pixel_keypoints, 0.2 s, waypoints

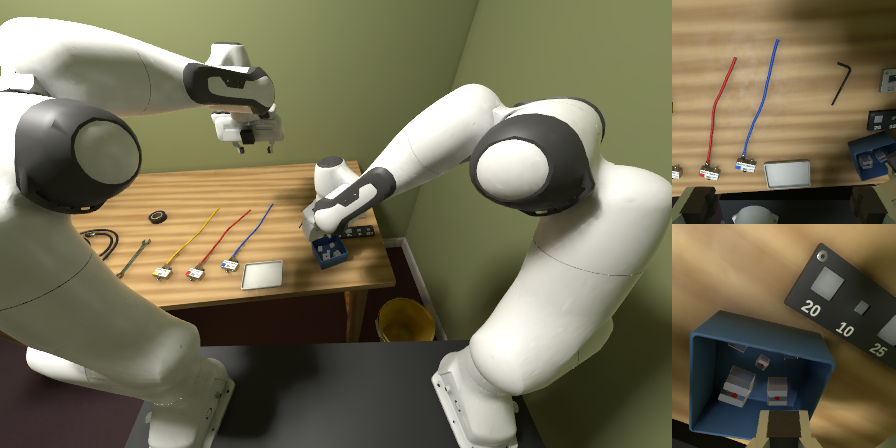R -15 31 837, 0 69 72, 79 -45 42, 0. L -263 -244 796, 0 69 72, 100 -2 2, 80. Camera 1515, 0 -69 -72

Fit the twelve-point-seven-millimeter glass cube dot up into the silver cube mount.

R493477508491516507496512507 L410332500
